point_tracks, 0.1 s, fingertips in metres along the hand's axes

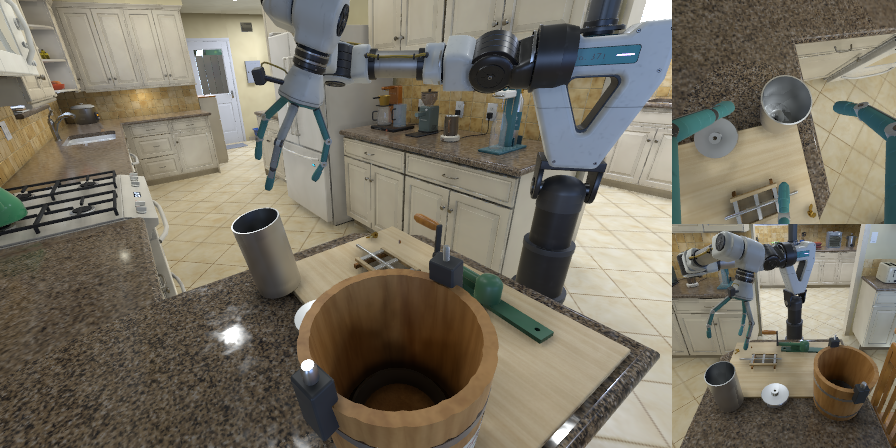R -112 -109 676, -31 81 50, 16 -47 87, 137, tips 0 -75 200, 65 37 200, -65 37 200. Base. Camera 497, -6 -90 -43
0: (295.5, 113.8, 0.616)
1: (267.8, 184.1, 0.608)
2: (291.3, 159.0, 0.744)
3 thumb: (0.000, -0.075, 0.200)
4 index: (0.065, 0.037, 0.200)
5 middle: (-0.065, 0.037, 0.200)
base: (0.000, 0.000, 0.000)

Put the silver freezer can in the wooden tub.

0: (265.2, 132.0, 0.637)
1: (245.6, 202.6, 0.626)
2: (274.4, 176.2, 0.764)
4 index: (0.065, 0.038, 0.200)
5 middle: (-0.065, 0.038, 0.200)
